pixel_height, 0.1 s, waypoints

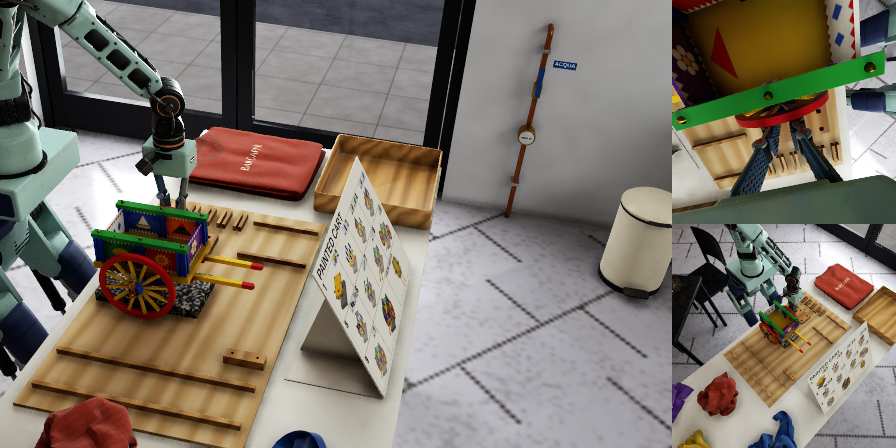R -285 944 1351, 0 100 0, -98 0 20, 16. Base. Camera 1070, 4 57 82, 100 -7 0

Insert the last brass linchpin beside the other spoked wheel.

R173216127500499500499 B500500500
